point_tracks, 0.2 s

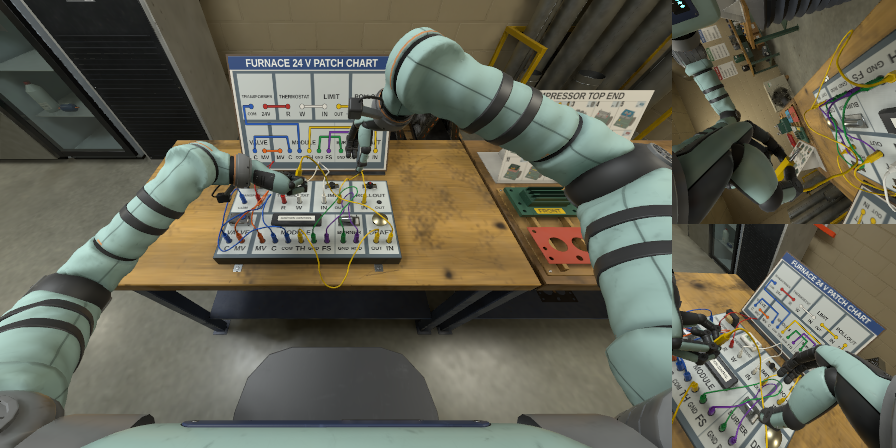R 40 -131 459, -20 71 68, -21 -70 68, 42, tips 13 12 105, 20 67 105, 5 67 105. L -81 -103 513, 51 -31 80, -82 -46 34, 3, tips 16 -27 90, 16 -47 92, 5 -37 52. Base. Head 0 49. Camera 587, 0 -59 -80
0: (372.8, 94.9, 0.377)
1: (358.9, 167.3, 0.438)
2: (350.7, 151.8, 0.480)
3: (0.013, 0.012, 0.105)
4: (0.020, 0.067, 0.105)
5: (0.005, 0.067, 0.105)
10: (258.9, 187.8, 0.417)
11: (295.9, 176.1, 0.517)
12: (303.5, 180.0, 0.509)
13: (0.016, -0.027, 0.090)
14: (0.016, -0.047, 0.092)
15: (0.005, -0.037, 0.052)
base: (0.000, 0.000, 0.000)
head: (0.000, 0.851)

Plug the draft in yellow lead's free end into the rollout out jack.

0: (349.3, 89.4, 0.390)
1: (336.8, 161.0, 0.444)
2: (328.6, 146.9, 0.486)
10: (258.7, 187.7, 0.417)
11: (296.2, 176.3, 0.517)
12: (302.9, 179.7, 0.510)
13: (0.017, -0.034, 0.087)
14: (0.017, -0.041, 0.089)
15: (0.005, -0.038, 0.052)
head: (0.001, 0.849)
